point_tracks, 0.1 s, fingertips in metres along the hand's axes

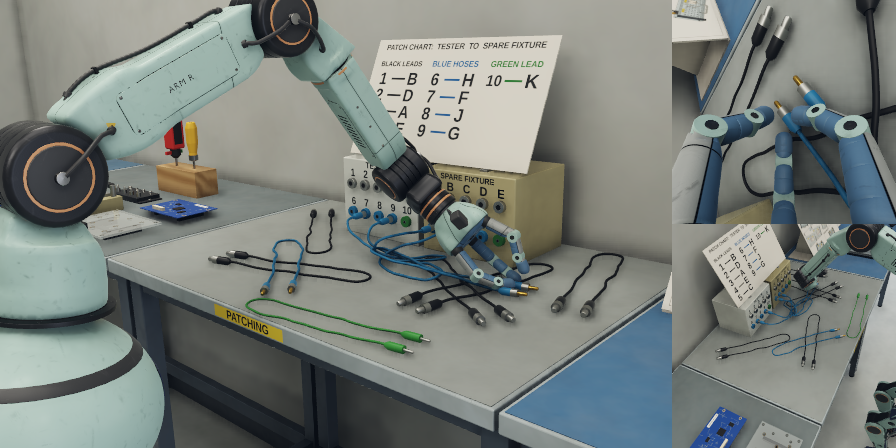R 286 82 1157, 70 67 -23, -50 70 52, 21, tips 0 -19 146, 15 7 146, -17 9 147. Base. Camera 415, -4 -96 -26
0: (457.0, 224.1, 1.185)
1: (520.2, 265.7, 1.147)
2: (504.4, 282.5, 1.168)
3 thumb: (0.000, -0.019, 0.146)
4 index: (0.015, 0.007, 0.146)
5 middle: (-0.017, 0.009, 0.147)
base: (0.000, 0.000, 0.000)

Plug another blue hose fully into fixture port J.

0: (457.5, 227.4, 1.185)
1: (522.8, 266.9, 1.143)
2: (503.2, 287.7, 1.170)
3 thumb: (0.000, -0.020, 0.146)
4 index: (0.021, 0.024, 0.149)
5 middle: (-0.017, 0.009, 0.146)
